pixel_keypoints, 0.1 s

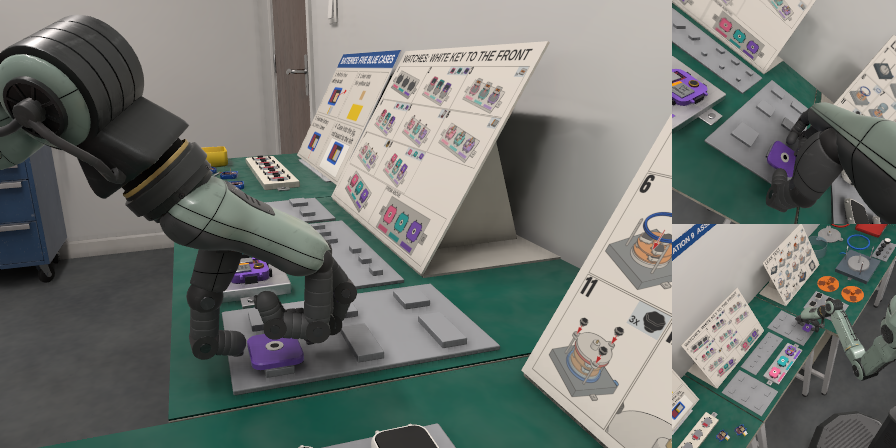R -52 110 472, 3 96 29, 96 -10 25, 29, tips 22 23 129, 22 90 130, 8 52 90, -13 48 80. Camera 1050, -3 -96 -28

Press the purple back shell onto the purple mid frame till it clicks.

R430492501409698500469683502t501500500i500500500m500500499r500500500
